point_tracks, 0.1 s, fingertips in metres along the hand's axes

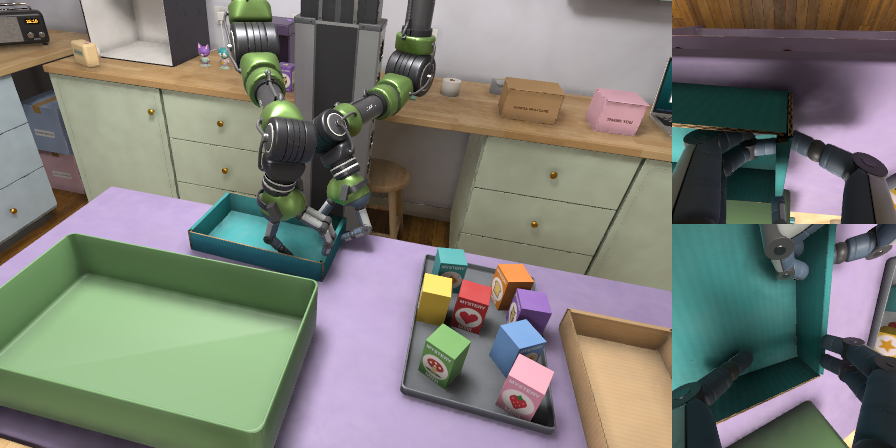R -59 55 865, 37 83 42, 89 -20 -40, 71, tips 0 -42 141, 12 46 141, -12 45 141. L 5 39 942, -19 94 28, 95 25 -21, 6, tips 0 11 128, 12 -12 131, -12 -11 131. Base. Camera 577, 6 -82 -57
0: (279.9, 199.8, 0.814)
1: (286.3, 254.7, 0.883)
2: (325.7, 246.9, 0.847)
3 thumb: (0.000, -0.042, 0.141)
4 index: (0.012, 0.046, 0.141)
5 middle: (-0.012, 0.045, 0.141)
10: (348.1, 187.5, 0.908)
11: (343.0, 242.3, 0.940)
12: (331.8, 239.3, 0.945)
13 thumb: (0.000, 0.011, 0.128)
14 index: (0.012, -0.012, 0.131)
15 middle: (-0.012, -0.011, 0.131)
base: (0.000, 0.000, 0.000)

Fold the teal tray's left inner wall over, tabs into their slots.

0: (279.0, 207.9, 0.831)
1: (286.7, 260.3, 0.899)
2: (320.5, 254.6, 0.868)
4 index: (0.012, 0.039, 0.142)
5 middle: (-0.012, 0.039, 0.142)
10: (348.0, 187.6, 0.908)
11: (341.7, 242.1, 0.940)
12: (332.9, 239.8, 0.944)
13 thumb: (0.000, 0.008, 0.126)
14 index: (0.012, -0.010, 0.130)
15 middle: (-0.012, -0.007, 0.129)
